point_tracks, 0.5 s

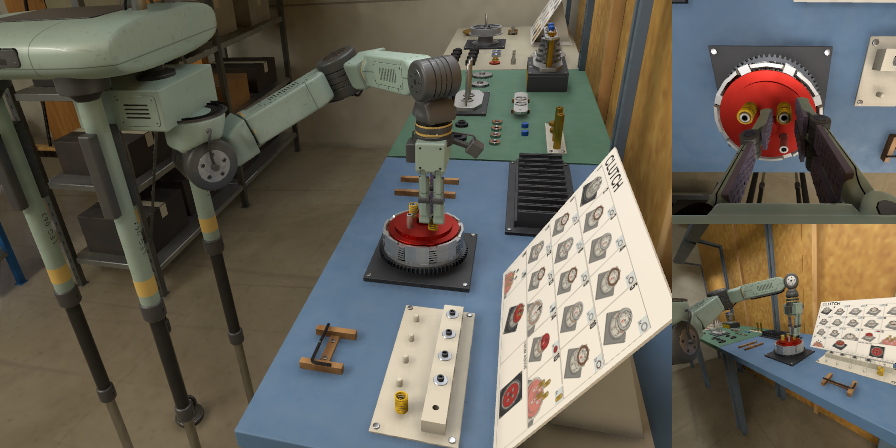R 182 -27 1005, 8 87 48, -29 49 -82, 25. Base. Camera 605, -8 -87 -49
0: (432.6, 148.7, 0.947)
1: (433.8, 203.3, 1.024)
2: (430.4, 214.4, 0.987)
base: (0.000, 0.000, 0.000)

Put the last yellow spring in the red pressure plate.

0: (428.5, 147.1, 0.885)
1: (430.1, 205.4, 0.962)
2: (426.5, 217.2, 0.925)
